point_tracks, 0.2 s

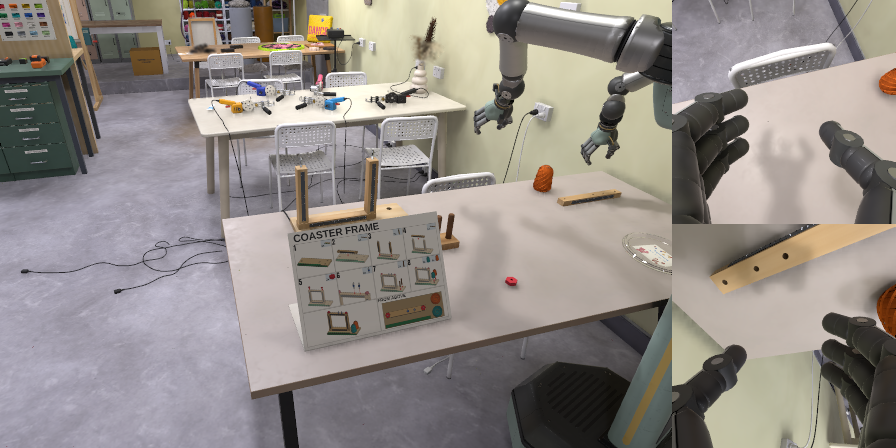R 1064 -273 1861, 18 65 74, -98 12 13, 61, tips 0 -40 145, 23 38 146, 0 39 147, -23 38 147. L 558 -356 1667, 1 32 95, 100 3 -2, 57, tips 0 38 145, 23 -37 147, 0 -37 147, -23 -37 147. Base. Camera 1594, 1 -87 -49
0: (604.5, 132.3, 1.772)
1: (607.5, 154.4, 1.855)
2: (586.3, 157.1, 1.866)
3: (0.000, -0.040, 0.145)
4: (0.023, 0.038, 0.146)
5: (0.000, 0.039, 0.147)
6: (-0.023, 0.038, 0.147)
10: (499.1, 106.4, 1.554)
11: (498.9, 125.4, 1.667)
12: (477.6, 124.8, 1.668)
13: (0.000, 0.038, 0.145)
14: (0.023, -0.037, 0.147)
15: (0.000, -0.037, 0.147)
16: (-0.023, -0.037, 0.147)
base: (0.000, 0.000, 0.000)

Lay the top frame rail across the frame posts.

0: (600.0, 138.7, 1.784)
1: (606.0, 163.8, 1.849)
2: (583.3, 161.9, 1.884)
3: (0.000, -0.041, 0.145)
4: (0.023, 0.039, 0.146)
6: (-0.023, 0.039, 0.147)
10: (499.1, 106.4, 1.554)
11: (499.1, 125.4, 1.667)
12: (477.5, 124.8, 1.668)
13: (0.000, 0.040, 0.144)
14: (0.023, -0.036, 0.147)
